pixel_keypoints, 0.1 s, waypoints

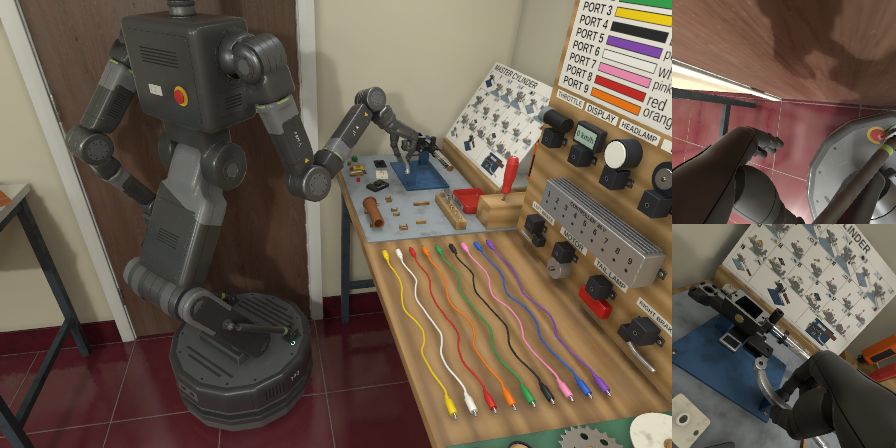R 212 -205 1366, 7 86 50, 99 -13 9, 0, tips 17 37 124, 16 58 125, 7 45 62, -10 43 56, -22 42 51. L -610 130 1579, 39 92 10, 71 -23 -67, 96, tips 15 12 123, 21 -106 124, 4 -106 125, -13 -107 122, -28 -104 102. Base. Camera 1484, 0 -84 -54

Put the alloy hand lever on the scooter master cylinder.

R573344501570400501573400501t500506498i501494498m500500501r500500501l501499500 L317507500339548500324556500i500500500m500500500 B500500500
